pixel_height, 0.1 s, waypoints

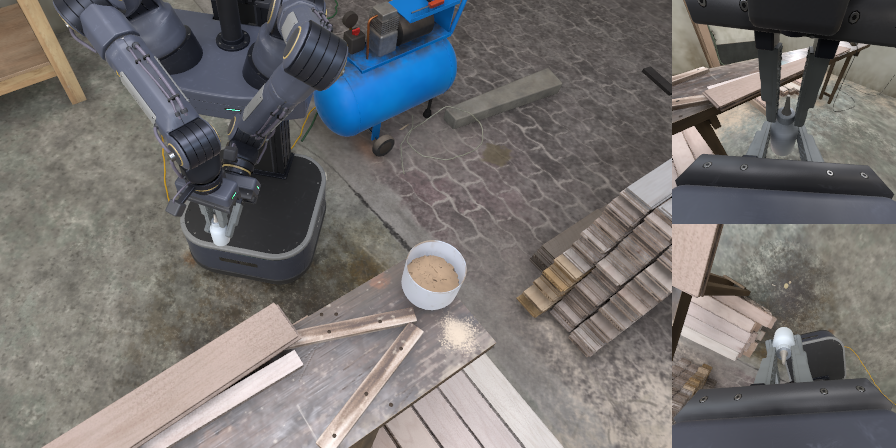R -222 883 600, 0 100 0, -94 0 35, 20. L -222 923 600, -23 39 -89, -97 0 25, 36. Camera 1013, 2 83 56, 100 -3 0

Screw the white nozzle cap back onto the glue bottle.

R215218129501554499480 L219228091499497500495
